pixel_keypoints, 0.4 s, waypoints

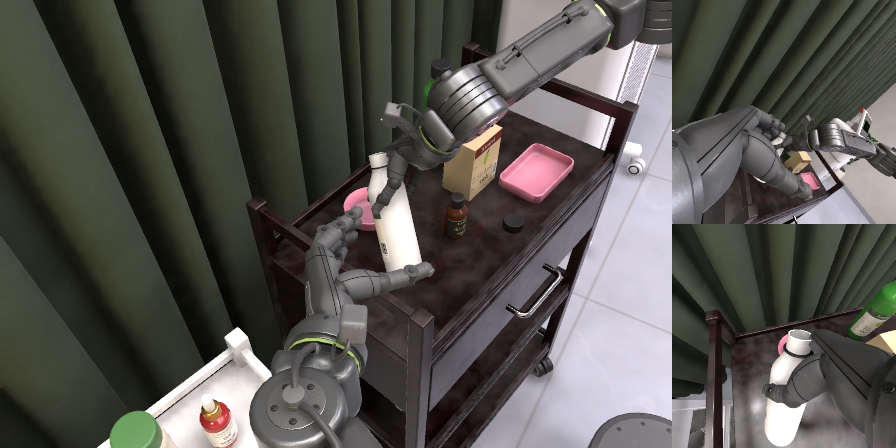R 59 -32 831, -40 85 34, -13 -41 90, 29, tips 19 17 104, 18 57 104, 6 59 109, -12 62 102, -26 52 92. L 47 18 563, 75 -39 53, 66 52 -55, 80, tips 13 7 104, 18 -86 105, 4 -86 105, -11 -86 102, -23 -84 88. Camera 1440, -8 -68 -73

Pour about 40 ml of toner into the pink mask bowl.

R585361461543480500536457475t499544479i499483494m498477490r501493498l505497499 L447615500589574498512485502t500501501i500500500m500500500r500501500l500499499
